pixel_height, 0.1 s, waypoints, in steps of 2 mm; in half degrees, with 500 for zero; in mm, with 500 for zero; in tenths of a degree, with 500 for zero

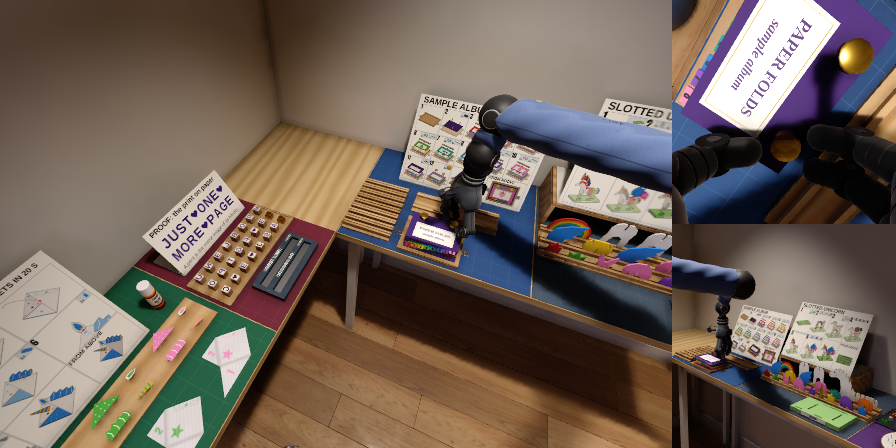R 356 745 648, 1 100 0, -13 0 99, 34, tips 0 -29 158, 15 28 160, -15 27 160. Base. Camera 1587, 0 75 66, 100 0 0

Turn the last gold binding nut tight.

R454223421500413500501t500500500i500500500m500500499 B500500500
